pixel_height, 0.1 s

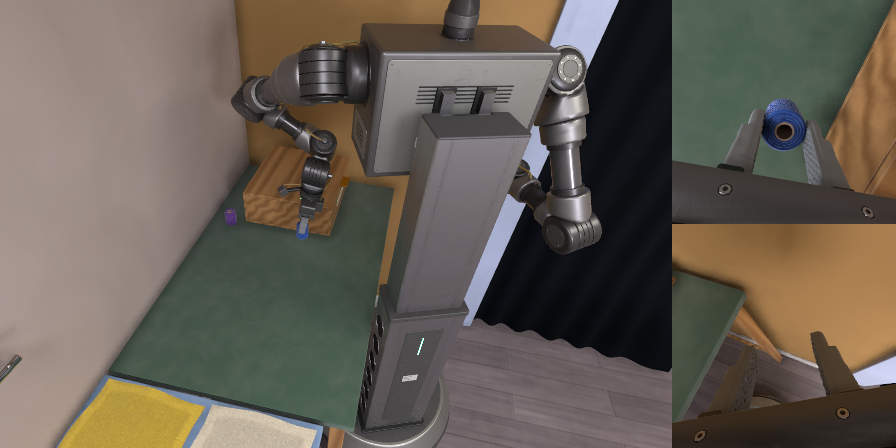R 452 781 1184, -24 72 66, 93 -2 36, 50. L -56 860 980, -18 98 1, 4 0 100, 36. Base. Camera 969, 4 65 76, 100 -6 0

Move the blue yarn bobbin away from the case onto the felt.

R453174188 L305231085500500500490
